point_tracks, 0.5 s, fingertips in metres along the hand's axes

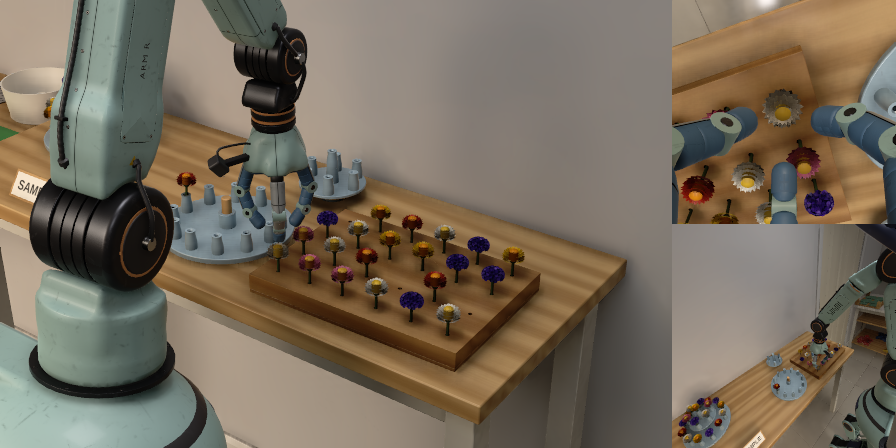R -81 -2 1572, 1 87 48, -10 -48 87, 40, tips 0 -28 146, 24 14 147, -24 14 146. Base. Camera 1713, -1 -88 -48
0: (273.6, 143.8, 1.514)
1: (278.1, 231.9, 1.546)
2: (275.8, 211.6, 1.598)
3 thumb: (0.000, -0.028, 0.146)
4 index: (0.024, 0.014, 0.147)
5 middle: (-0.024, 0.014, 0.146)
base: (0.000, 0.000, 0.000)

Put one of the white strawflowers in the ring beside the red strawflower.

0: (273.7, 162.8, 1.526)
1: (278.3, 249.7, 1.559)
2: (275.9, 229.0, 1.610)
3 thumb: (0.000, -0.027, 0.146)
